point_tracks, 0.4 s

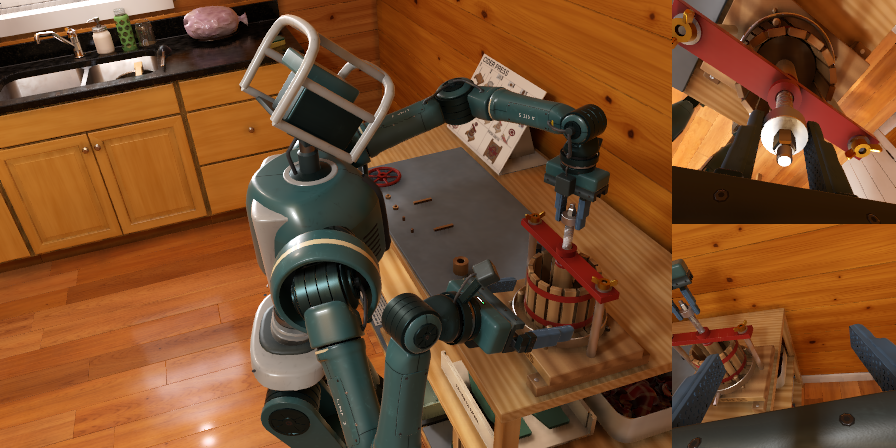R 282 119 866, 89 -3 45, 41 47 -78, 110. L 473 -11 1227, 10 82 56, 60 40 -69, 35. Base. Camera 1047, -10 -83 -55
0: (465.9, 315.1, 0.812)
1: (504.3, 281.8, 0.917)
2: (565.1, 334.8, 0.816)
10: (576.8, 165.6, 1.160)
11: (581.4, 223.1, 1.208)
12: (557.6, 212.5, 1.246)
base: (0.000, 0.000, 0.000)

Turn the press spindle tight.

0: (466.3, 315.3, 0.812)
1: (504.6, 282.0, 0.917)
2: (565.4, 335.0, 0.816)
10: (576.9, 166.2, 1.161)
11: (569.8, 220.9, 1.220)
12: (569.6, 215.4, 1.236)
